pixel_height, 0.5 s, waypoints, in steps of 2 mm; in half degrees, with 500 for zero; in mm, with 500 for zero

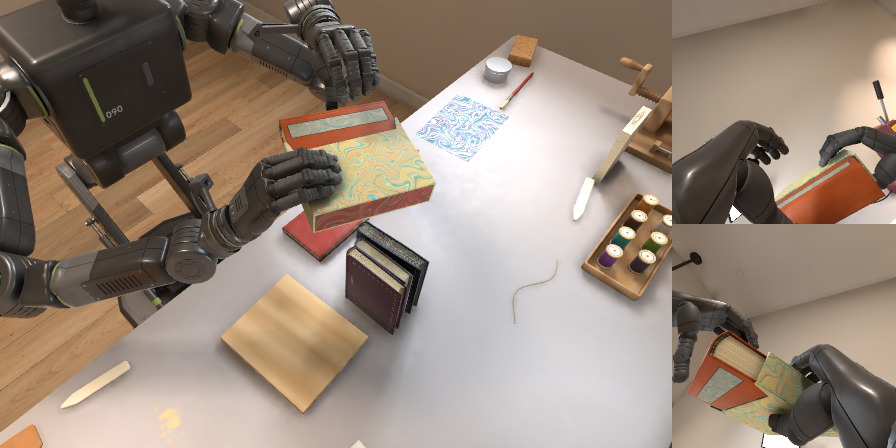R -13 453 428, 96 3 27, 7 -99 -11, 33, tips 12 20 124, 20 67 125, 4 69 125, -12 70 122, -27 71 109. L 6 406 515, 23 50 -84, -16 87 47, 94, tips 15 27 115, 21 -81 125, 4 -83 125, -12 -82 122, -26 -82 111. Camera 1608, 0 80 61, 100 0 0

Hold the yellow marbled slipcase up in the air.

R326172578502500500485t507542484i500481494m500491497r500494499l499496499 L337115585467499490485t500485508i500501500m500502500r500500500l499499498
